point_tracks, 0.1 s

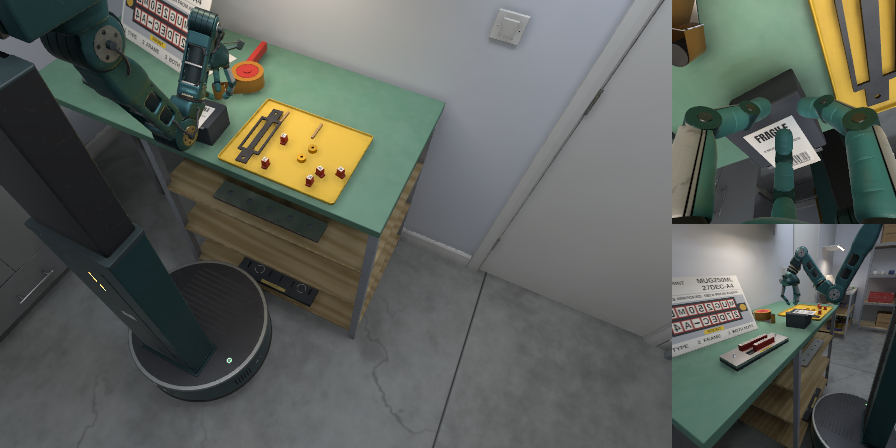R -347 -388 1238, -7 64 77, 18 76 -62, 29, tips 0 -23 152, 20 12 153, -19 11 153. Base. Camera 1836, 5 -56 -82
0: (210.5, 52.3, 1.146)
1: (216.9, 86.4, 1.254)
2: (217.0, 95.9, 1.223)
3: (0.000, -0.023, 0.152)
4: (0.020, 0.012, 0.153)
5: (-0.019, 0.011, 0.153)
base: (0.000, 0.000, 0.000)

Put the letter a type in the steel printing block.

0: (230.6, 58.8, 1.135)
1: (237.3, 93.0, 1.242)
2: (235.2, 102.6, 1.210)
5: (-0.019, 0.012, 0.152)
